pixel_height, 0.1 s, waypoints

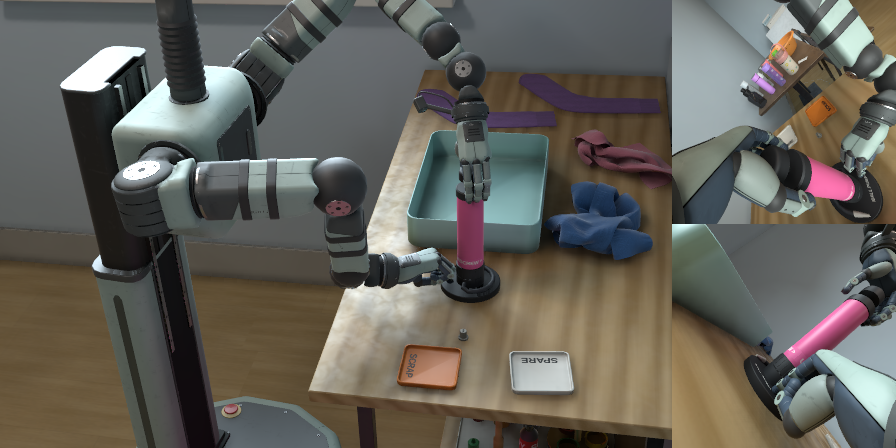R 126 1141 1543, 63 77 12, 76 -64 15, 0, tips 18 37 67, 14 43 105, 5 36 63, -8 34 56. L 167 943 1552, -1 100 0, -7 0 100, 59, tips 12 -4 105, 17 -75 106, 4 -75 105, -10 -76 103. Base. Camera 1158, -4 54 84, 100 7 0

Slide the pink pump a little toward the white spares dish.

R446283012499500503500t500500500i499499499m500500500r500500500 L469186216500423500498t500498500i500502500m500504501r500503500 B500500500
